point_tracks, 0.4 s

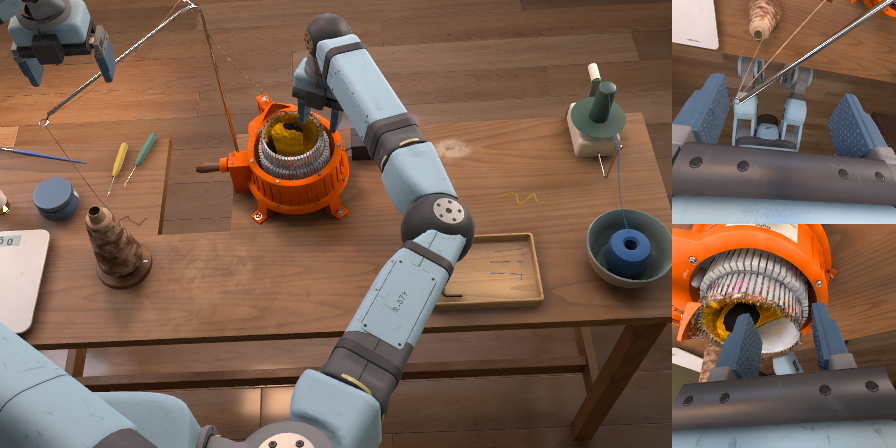R -28 -192 1422, -9 66 75, 94 30 -15, 48. L -375 -220 1120, 6 54 84, 100 -5 -4, 94. Camera 2021, -6 -55 -84
0: (324.5, 62.6, 1.332)
1: (301.6, 111.2, 1.428)
2: (337.0, 121.9, 1.417)
10: (39.4, 2.6, 1.020)
11: (110.7, 66.0, 1.118)
12: (31.6, 70.7, 1.122)

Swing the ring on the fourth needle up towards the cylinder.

0: (325.5, 64.8, 1.336)
1: (302.0, 112.8, 1.431)
2: (337.3, 123.7, 1.421)
10: (39.5, 2.6, 1.020)
11: (110.7, 66.0, 1.118)
12: (31.7, 70.7, 1.123)
